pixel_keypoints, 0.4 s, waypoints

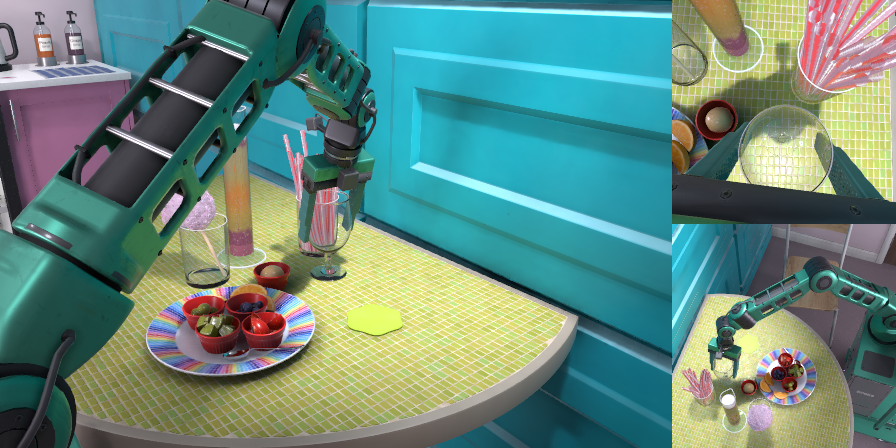R -19 10 1187, -16 79 59, 84 -20 50, 92. Camera 549, 0 -93 -37

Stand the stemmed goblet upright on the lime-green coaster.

R515419437479508441527491441
